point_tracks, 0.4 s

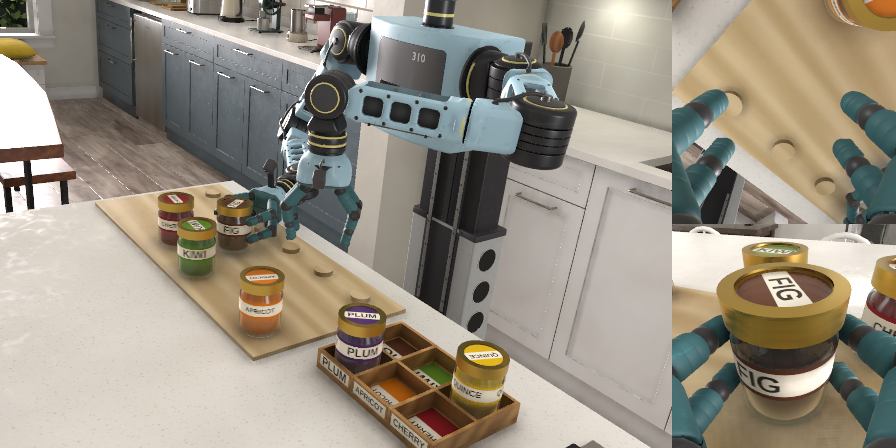R -190 1 1308, -54 42 -73, -84 -27 46, 58, tips 19 -37 130, 19 38 131, -19 38 131, -19 -37 131. L -26 11 1097, -8 92 37, -99 -12 7, 70, tips 18 43 131, 19 -43 131, -19 -43 131, -19 43 131. Base. Camera 576, 9 -92 -38
0: (273.4, 198.8, 1.396)
1: (251.7, 229.1, 1.290)
2: (219.9, 218.0, 1.326)
3: (0.019, -0.037, 0.130)
4: (0.019, 0.038, 0.131)
5: (-0.019, 0.038, 0.131)
6: (-0.019, -0.037, 0.131)
10: (324.7, 158.0, 1.052)
11: (291.3, 226.5, 1.100)
12: (346.9, 233.0, 1.094)
13: (0.018, 0.043, 0.131)
14: (0.019, -0.043, 0.131)
15: (-0.019, -0.043, 0.131)
16: (-0.019, 0.043, 0.131)
base: (0.000, 0.000, 0.000)

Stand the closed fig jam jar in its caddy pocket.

0: (299.4, 216.7, 1.335)
1: (274.1, 248.5, 1.233)
2: (246.9, 238.3, 1.264)
3: (0.019, -0.014, 0.126)
4: (0.019, 0.003, 0.122)
5: (-0.019, 0.003, 0.122)
6: (-0.019, -0.004, 0.123)
10: (271.9, 139.3, 1.148)
11: (242.0, 205.8, 1.182)
12: (293.5, 205.7, 1.206)
14: (0.019, -0.044, 0.131)
16: (-0.019, 0.044, 0.131)
